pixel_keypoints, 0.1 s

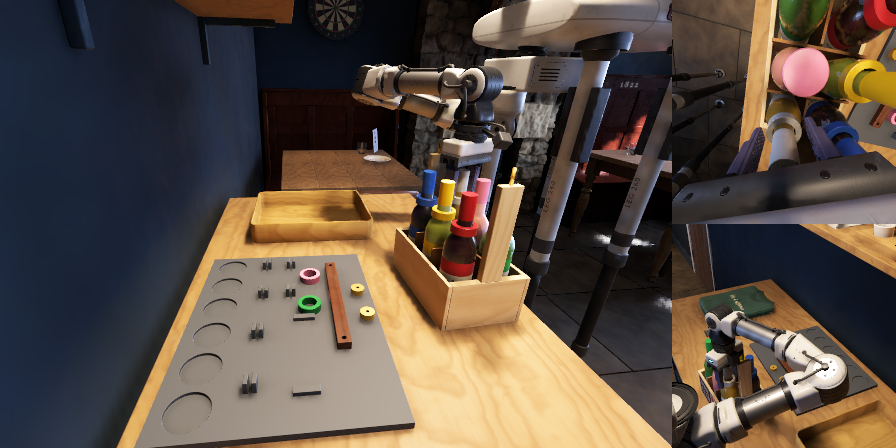R 270 -63 742, -3 91 41, -83 21 -52, 56. Base. Camera 427, 2 -92 -40

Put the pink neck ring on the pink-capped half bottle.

R632362492633441492611450492 B500500500
